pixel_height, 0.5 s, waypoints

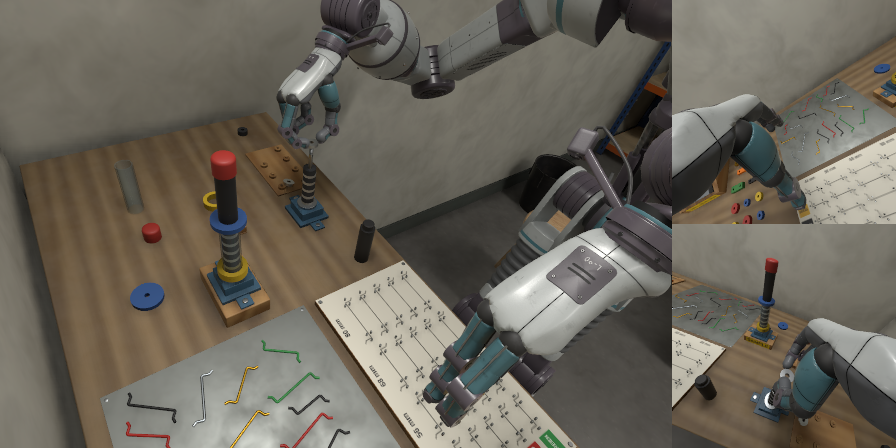R 3 467 694, 16 96 -24, -84 0 -55, 9, tips 24 37 134, 27 75 136, 9 56 78. L 203 389 221, 0 100 0, 84 0 55, 119, tips 21 13 152, 30 -130 154, 6 -130 154. Base. Camera 644, 8 69 72, 99 -11 0

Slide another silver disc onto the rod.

R309158146500500501491t501507497i501494497m500500500 L492361256 B500500500
